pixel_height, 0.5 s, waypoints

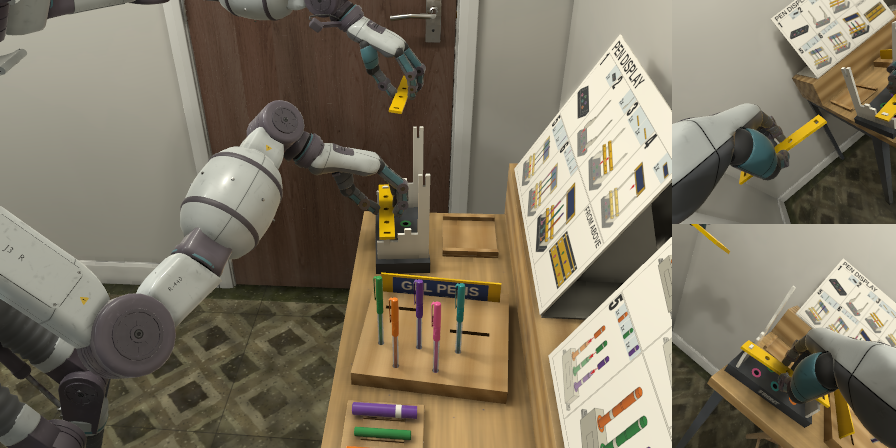R 25 696 1081, 23 97 -6, 97 -23 4, 21, tips 27 67 146, 30 110 154, 6 108 154. L 86 591 1410, 12 99 -4, -94 12 31, 21, tips 26 -67 146, 30 -109 154, 6 -107 155. Base. Camera 769, -3 56 83, 100 6 0

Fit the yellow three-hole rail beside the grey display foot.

R370211072500501500485t500511494i500493500m501493499 L389090178500500500485t499488494i500507500m501507499 B500500500
